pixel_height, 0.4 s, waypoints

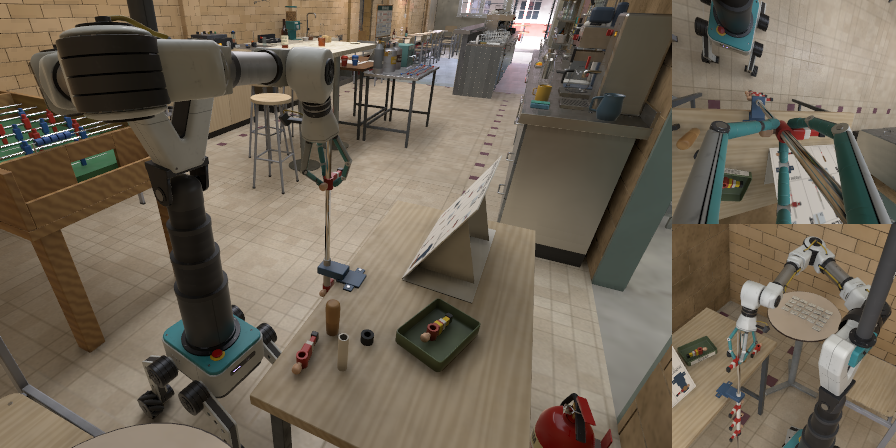R -13 381 865, 10 94 33, 73 -30 61, 18, tips 0 -14 197, 11 7 199, -18 10 198. Base. Camera 661, 1 50 86, 100 -2 0

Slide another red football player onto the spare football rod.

R325222160501500500485t499508498i489502497m522486491 B500500500
